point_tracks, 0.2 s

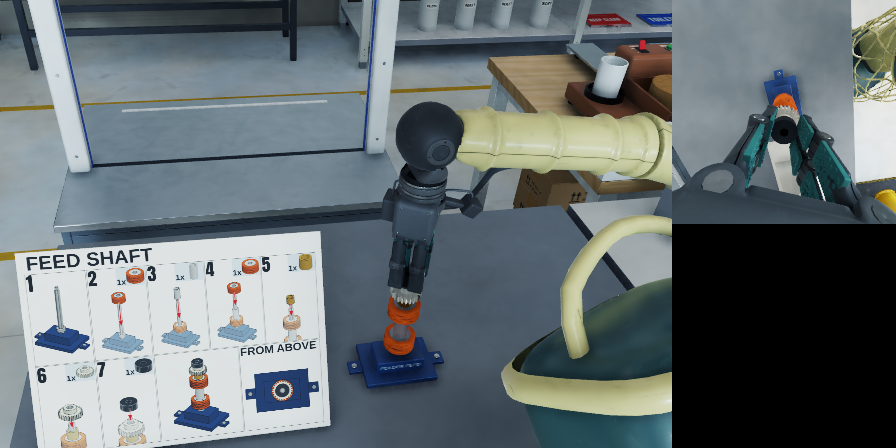R 109 70 963, -4 79 61, -31 57 -76, 28. Base. Camera 850, 4 -79 -61
0: (418.0, 205.2, 0.889)
1: (411.7, 260.0, 0.981)
2: (404.5, 280.2, 0.944)
base: (0.000, 0.000, 0.000)

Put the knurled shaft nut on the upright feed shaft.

0: (417.9, 206.7, 0.891)
1: (411.2, 263.0, 0.980)
2: (404.9, 279.5, 0.950)
